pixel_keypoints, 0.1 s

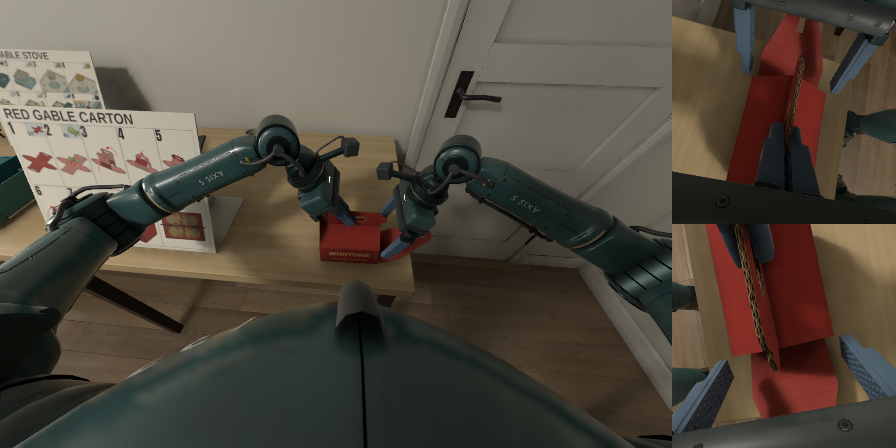R 110 20 499, -38 58 73, 6 -77 64, 99. L 27 -12 470, 55 55 62, -6 77 -63, 2. Base. Head 5 50. Camera 460, 0 -64 -77

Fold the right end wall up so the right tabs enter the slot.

R584458501552548496546481504 L477433501512498497512482505 E499500
